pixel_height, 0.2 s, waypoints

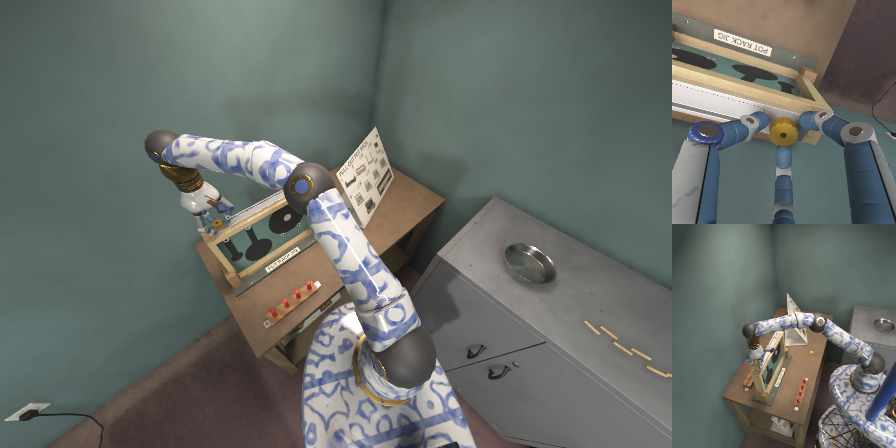R -357 520 421, 0 100 0, -88 0 -47, 37, tips 0 -27 147, 23 13 147, -23 13 146. Base. Camera 835, 0 78 63, 100 0 0

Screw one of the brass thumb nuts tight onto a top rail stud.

R216222315500448499501t500500500i499500500m500500500 B500500500
